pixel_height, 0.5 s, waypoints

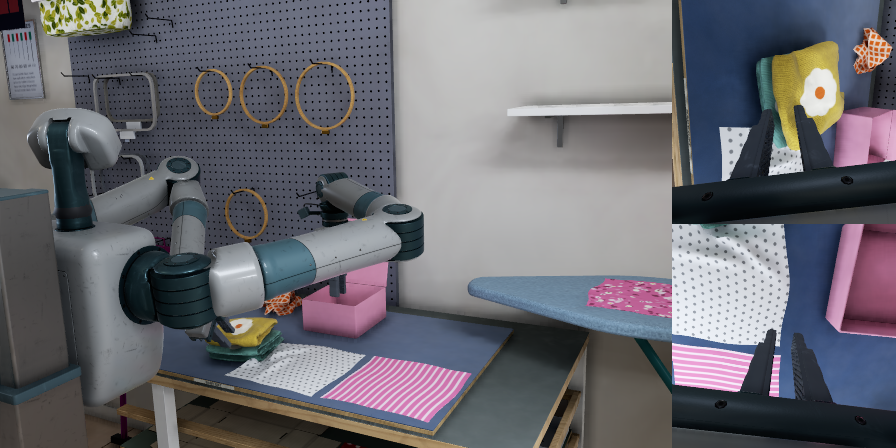R -15 485 1586, 0 100 0, 53 0 85, 20. L -286 565 1507, 18 70 69, 18 -71 68, 26. Base. Camera 657, -1 20 98, 100 4 0

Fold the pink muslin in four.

R337289172 L228307165452452487500 B500500500
